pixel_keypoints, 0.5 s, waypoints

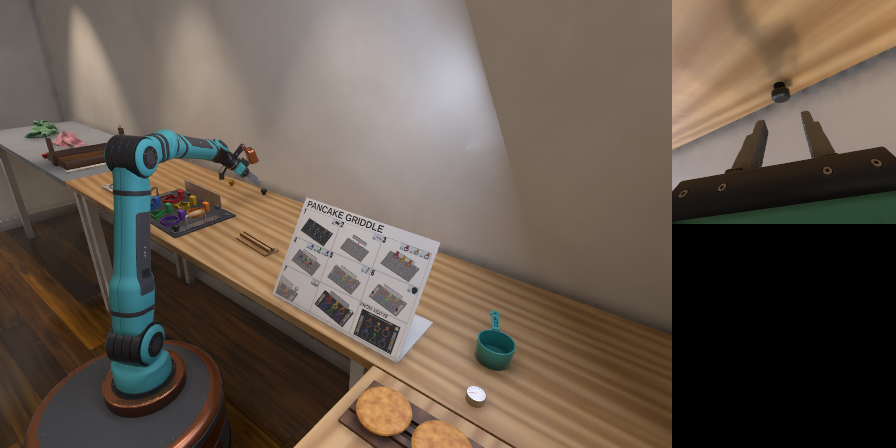R -370 -205 1832, 65 49 57, -41 -40 82, 43. Base. Camera 695, 3 -90 -43

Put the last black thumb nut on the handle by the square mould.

R400412501423437501419431501 B500500500
